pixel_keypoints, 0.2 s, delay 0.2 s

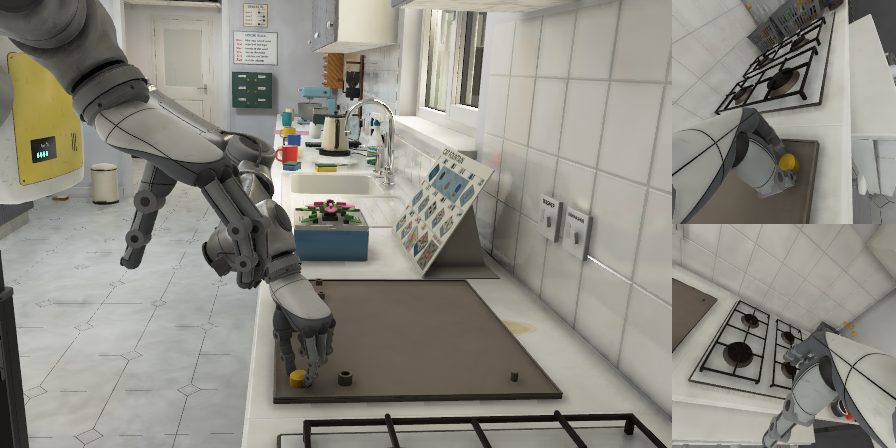R -132 34 554, -3 97 25, 97 9 -23, 104, tips 9 -10 133, 25 112 135, 6 113 135, -11 113 131. L -56 228 911, -3 97 26, -71 -20 68, 11, tips 15 -31 134, 17 -69 135, 7 -47 75, -11 -44 67. Base. Camera 479, 3 -97 -25

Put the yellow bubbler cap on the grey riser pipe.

R354359500t500500500i500500500m500500500 L468571522461675517470682525t503469488i505531487m500500495r500499495 B500500500
